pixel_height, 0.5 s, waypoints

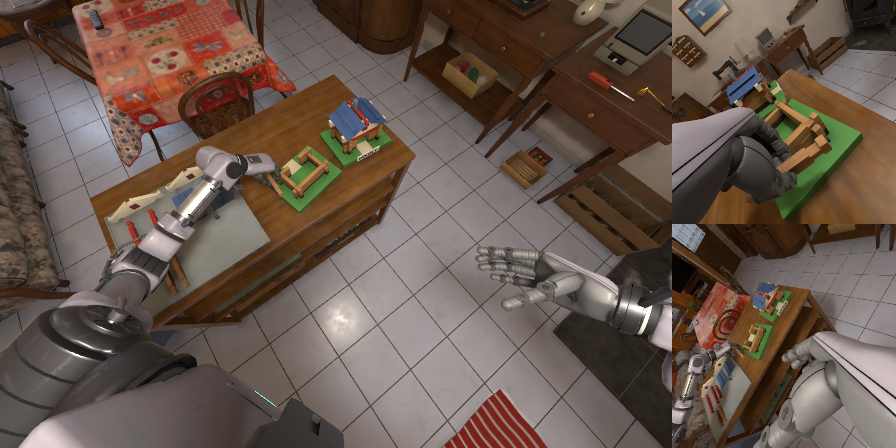R 270 410 65, -94 33 -3, 18 59 79, 96, tips 15 -12 123, 26 105 124, 5 106 125, -16 106 122, -40 102 103. L -225 736 449, 6 100 4, -83 7 -55, 8, tips 15 -35 124, 21 -58 125, 5 -58 125, -12 -43 55, -28 -40 51. Base. Head 30 69. Camera 837, 0 93 36, 100 0 0

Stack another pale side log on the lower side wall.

R495276427t500500500r500500500 L289165121500489500492t503474489i499513495m500512494r500500500l500500500 B500500500
